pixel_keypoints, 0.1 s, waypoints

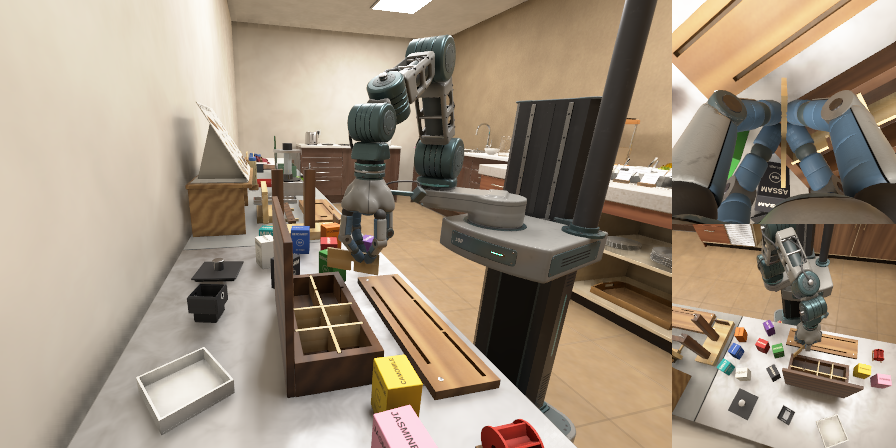R 62 62 675, -2 96 29, -91 11 -41, 7, tips 0 -13 156, 13 0 157, 0 13 157, -13 0 156. Camera 376, 2 -96 -28

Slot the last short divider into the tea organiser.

R511461470513545473506549469t500511494i483500490m500483490r515500491
